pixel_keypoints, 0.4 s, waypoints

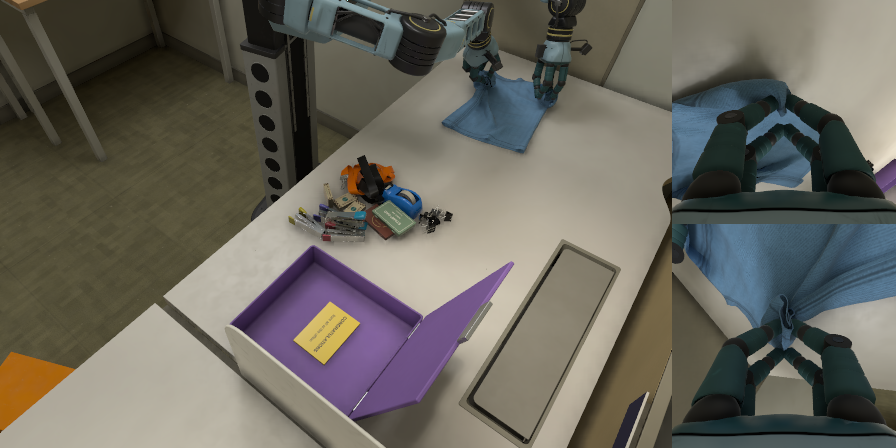R 404 -417 1318, 34 31 89, -83 54 13, 0, tips 19 -6 132, 19 10 132, -19 7 132, -19 -7 132. L 562 -351 1282, -2 87 50, 6 50 -87, 0, tips 19 6 132, 19 -10 133, -19 -5 132, -19 5 132. Base. Camera 1563, 0 -64 -77

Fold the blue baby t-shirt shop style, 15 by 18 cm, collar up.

R651245508657283508650289508t500517491i500474485m500476486r500524486 L718233501708305503706303498t499481490i500528485m500523486r500477486 B500500500
